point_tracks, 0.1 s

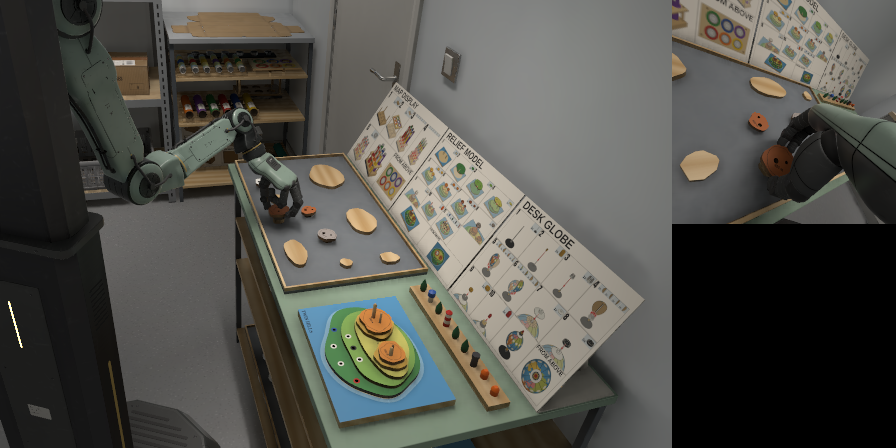R -157 -46 1628, -8 84 54, 93 26 -26, 50, tips 19 20 149, 31 89 150, 8 89 149, -13 49 74. Base. Camera 904, 8 -84 -54
0: (279.9, 168.2, 1.563)
1: (267.1, 203.3, 1.637)
2: (289.9, 209.8, 1.619)
3: (0.019, 0.020, 0.149)
4: (0.031, 0.089, 0.150)
5: (0.008, 0.089, 0.149)
6: (-0.013, 0.049, 0.074)
base: (0.000, 0.000, 0.000)

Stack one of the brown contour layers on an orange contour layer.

0: (285.0, 168.3, 1.533)
1: (274.0, 204.9, 1.605)
2: (292.7, 209.7, 1.592)
3: (0.020, 0.038, 0.146)
4: (0.030, 0.078, 0.148)
5: (0.008, 0.081, 0.147)
6: (-0.013, 0.050, 0.071)
